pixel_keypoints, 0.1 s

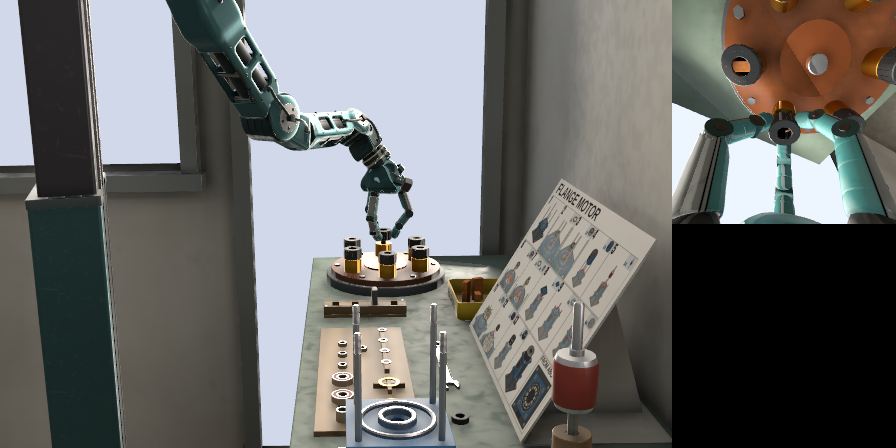R 104 18 1783, 1 97 22, -100 1 1, 29, tips 0 -23 151, 20 12 152, -19 11 151. Camera 505, -2 -97 -23

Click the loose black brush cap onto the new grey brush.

R546439501554518502538518501t500526486i466481476m531483479
